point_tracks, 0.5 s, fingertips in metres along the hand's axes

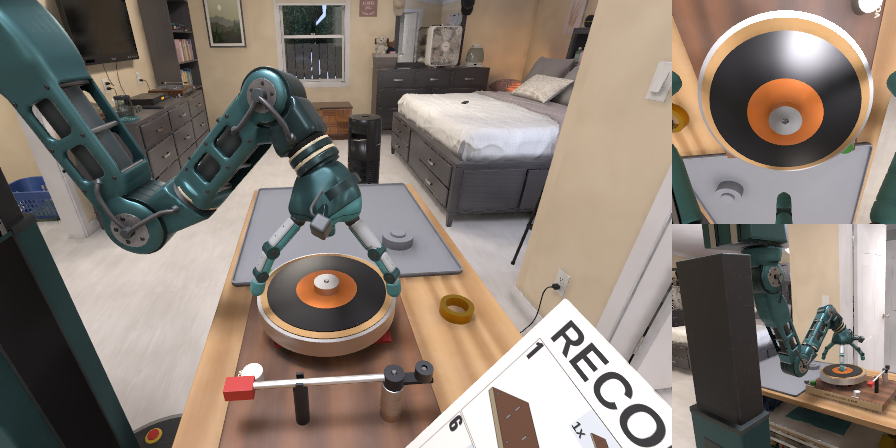R -13 67 505, 1 88 47, -85 -24 46, 148, tips 0 -102 141, 88 51 141, -89 51 141. Base. Camera 423, -1 -88 -47
0: (324.3, 192.3, 0.449)
1: (379.4, 288.0, 0.466)
2: (280.7, 253.2, 0.544)
3 thumb: (0.000, -0.102, 0.141)
4 index: (0.088, 0.051, 0.141)
5 middle: (-0.089, 0.051, 0.141)
base: (0.000, 0.000, 0.000)

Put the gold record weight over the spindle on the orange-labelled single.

0: (403.7, 180.4, 0.467)
1: (455.3, 268.4, 0.494)
2: (344.5, 244.9, 0.552)
3 thumb: (0.000, -0.083, 0.152)
4 index: (0.070, 0.041, 0.152)
5 middle: (-0.071, 0.040, 0.152)
